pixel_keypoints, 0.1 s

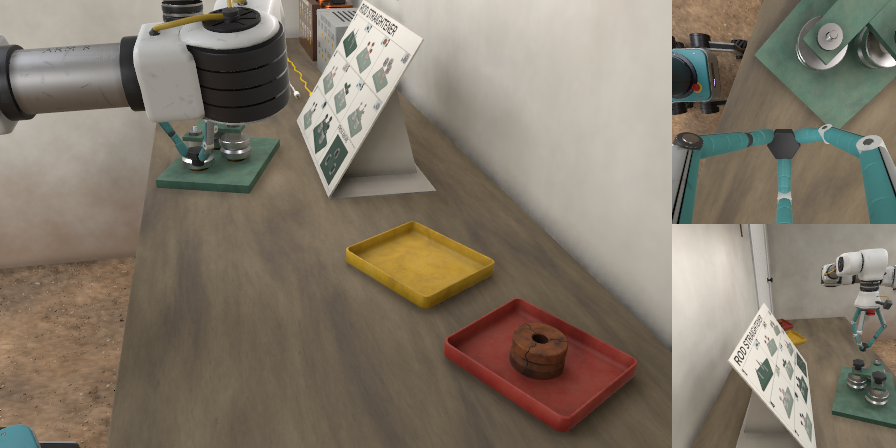R -226 -119 1039, 0 89 46, 100 -4 8, 23, tips 0 -18 197, 15 10 198, -16 10 198. Base. Camera 465, 0 -89 -46

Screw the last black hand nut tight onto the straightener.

R352254529341368512377356542t500533486i454472471m547472471 B500500500
